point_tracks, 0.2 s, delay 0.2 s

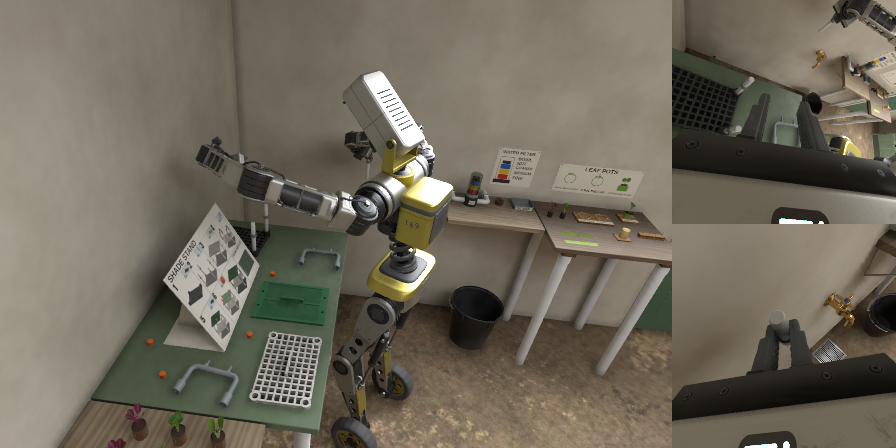R 160 -325 2134, 43 24 87, 78 39 -49, 14. L -312 -181 1542, 41 14 90, 90 -22 -37, 34. Base. Camera 1073, 6 -83 -55
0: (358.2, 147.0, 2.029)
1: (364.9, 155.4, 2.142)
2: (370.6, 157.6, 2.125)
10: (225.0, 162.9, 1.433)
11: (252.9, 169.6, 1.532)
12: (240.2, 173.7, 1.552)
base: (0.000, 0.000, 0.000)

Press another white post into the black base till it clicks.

0: (358.2, 146.9, 2.028)
1: (366.0, 155.8, 2.137)
2: (369.4, 157.1, 2.127)
10: (224.9, 163.1, 1.432)
11: (252.9, 169.8, 1.531)
12: (240.1, 173.9, 1.551)
base: (0.003, 0.000, 0.260)
